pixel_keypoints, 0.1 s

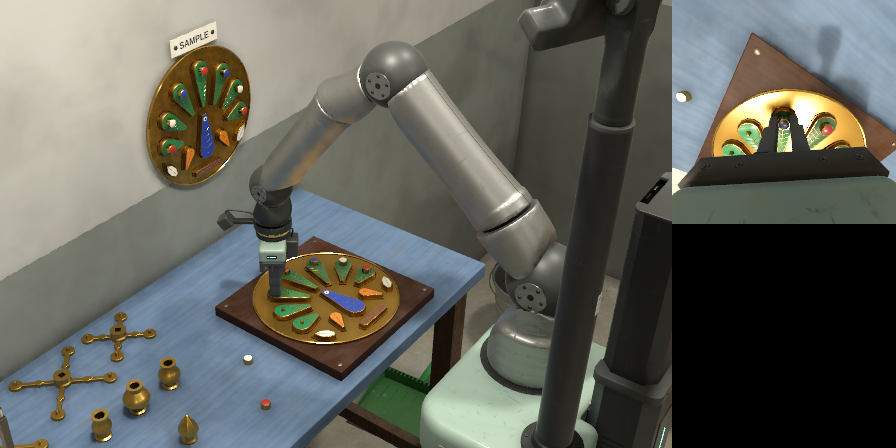R -114 117 1768, 0 83 55, 0 -55 83, 16. Camera 1124, 0 -83 -55

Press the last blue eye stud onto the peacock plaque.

R437518503439600506440591499
